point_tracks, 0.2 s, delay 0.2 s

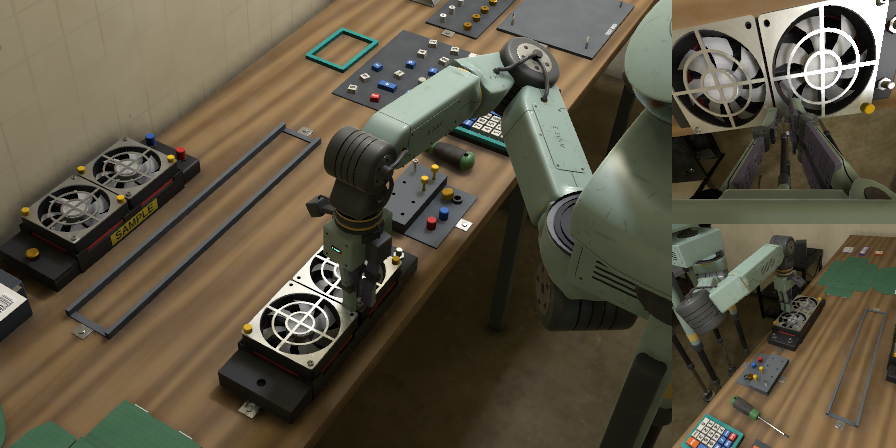R 28 101 1274, -1 73 68, 67 -50 55, 13. Base. Camera 1025, 1 -73 -68
0: (356.8, 232.6, 1.193)
1: (346.8, 300.3, 1.265)
2: (362.4, 287.5, 1.284)
base: (0.000, 0.000, 0.000)

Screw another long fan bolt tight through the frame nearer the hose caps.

0: (356.2, 235.8, 1.188)
1: (357.4, 305.5, 1.258)
2: (351.0, 288.5, 1.282)
